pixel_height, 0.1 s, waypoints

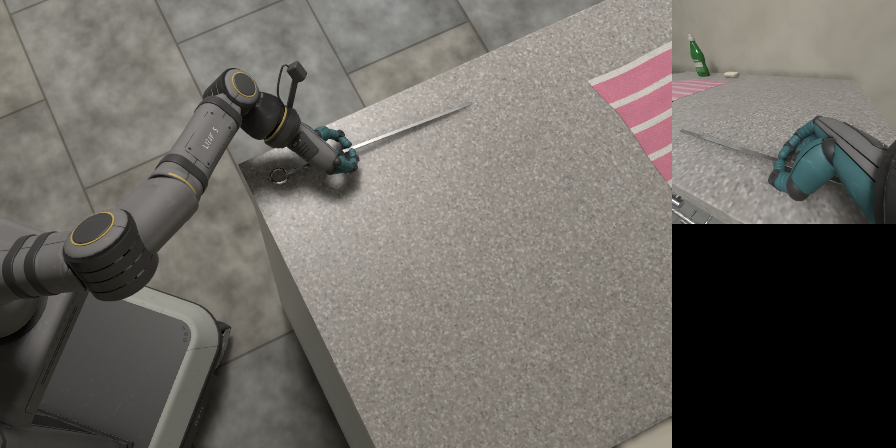R 38 1166 473, 64 70 32, 44 0 -90, 0, tips 15 29 91, 16 44 92, 5 37 59. Camera 1178, 1 96 29, 100 -1 0

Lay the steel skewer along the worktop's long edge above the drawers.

R347150000500500500501t500501499i500499499m500500501
